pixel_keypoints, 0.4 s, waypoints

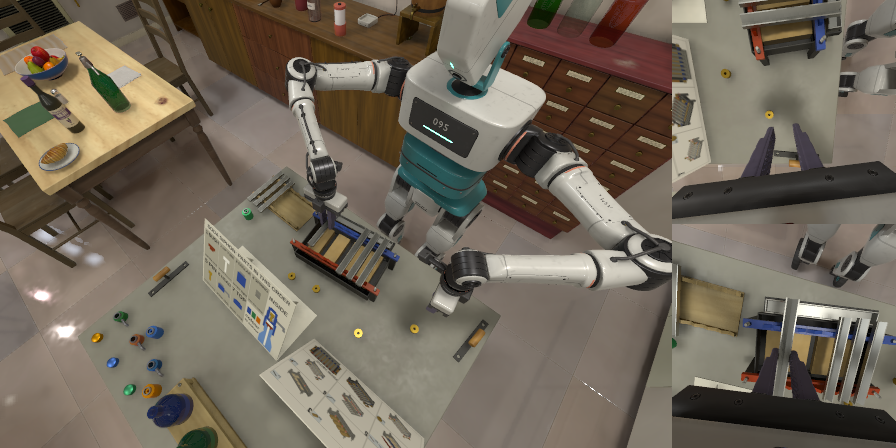R -28 -4 950, 2 53 85, 82 47 -32, 21. L 274 217 779, 4 50 86, 55 -73 40, 33. Base. Camera 986, -5 -51 -86

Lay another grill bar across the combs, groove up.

R506488474503517473509521480 L610595500601603500593627500 B500500500
